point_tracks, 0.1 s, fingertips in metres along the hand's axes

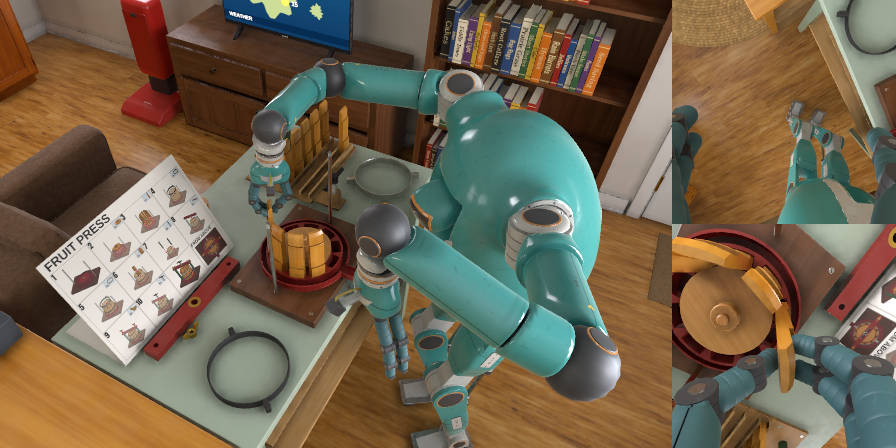R -157 -39 1334, -8 70 71, -98 6 -16, 5, tips 0 -10 145, 12 12 146, -12 11 146. L 58 172 898, -1 70 72, -47 -64 61, 126, tips 0 75 145, 12 -74 147, -12 -74 147. Base. Camera 1129, 0 -70 -71
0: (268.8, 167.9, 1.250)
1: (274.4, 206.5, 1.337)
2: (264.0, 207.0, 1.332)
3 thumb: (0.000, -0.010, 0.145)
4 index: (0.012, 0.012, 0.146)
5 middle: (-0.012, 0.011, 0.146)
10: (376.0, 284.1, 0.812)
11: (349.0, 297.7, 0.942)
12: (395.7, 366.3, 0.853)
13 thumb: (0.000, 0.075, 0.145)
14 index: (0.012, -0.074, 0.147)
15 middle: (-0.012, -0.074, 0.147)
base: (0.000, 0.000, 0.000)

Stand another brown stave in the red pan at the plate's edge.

0: (269.3, 172.0, 1.258)
1: (273.8, 210.1, 1.345)
2: (265.4, 210.6, 1.341)
3 thumb: (0.000, 0.015, 0.131)
4 index: (0.012, -0.008, 0.136)
5 middle: (-0.012, -0.011, 0.135)
10: (376.0, 284.2, 0.812)
11: (349.0, 297.7, 0.942)
12: (395.7, 366.3, 0.853)
